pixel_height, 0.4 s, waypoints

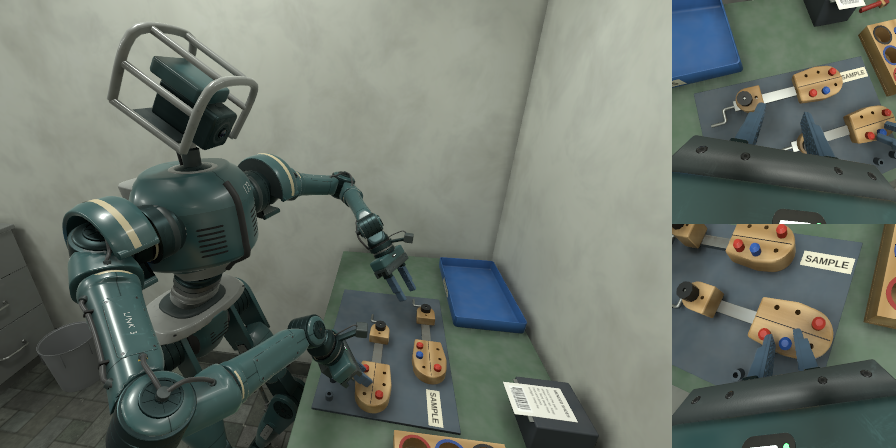R 63 624 554, 58 79 20, 32 1 -95, 27. L 196 540 762, 49 79 -37, -62 1 -79, 50. Base. Camera 678, 0 40 92, 100 0 0

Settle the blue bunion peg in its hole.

R362370066 L405291137500500500500 B500500500
